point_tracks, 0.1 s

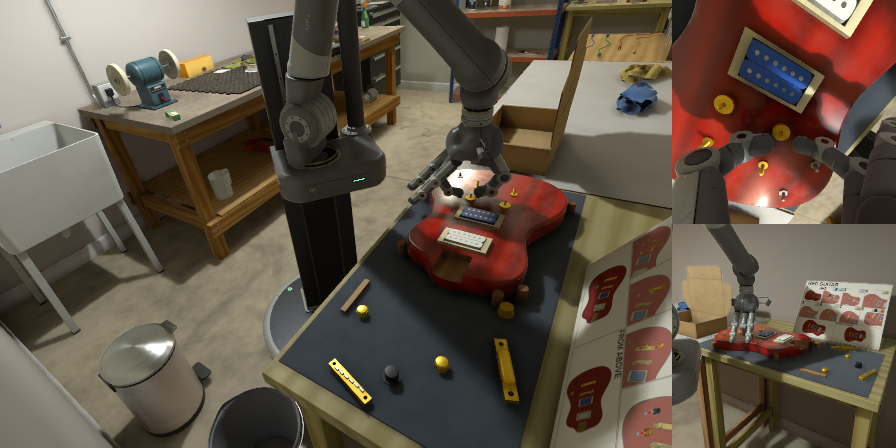R 303 -65 851, 11 81 58, -98 1 18, 22, tips 0 -24 158, 30 123 159, 0 20 159, -30 124 157. Base. Camera 1386, -11 -81 -58
0: (472.5, 145.8, 0.782)
1: (476.6, 194.3, 0.847)
2: (457.6, 194.6, 0.854)
3: (0.000, -0.024, 0.158)
4: (0.030, 0.123, 0.159)
5: (0.000, 0.020, 0.159)
6: (-0.030, 0.124, 0.157)
base: (0.000, 0.000, 0.000)

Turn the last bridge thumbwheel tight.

0: (473.3, 148.5, 0.773)
1: (477.5, 197.3, 0.838)
2: (457.8, 197.6, 0.846)
4: (0.030, 0.125, 0.157)
5: (0.000, 0.022, 0.160)
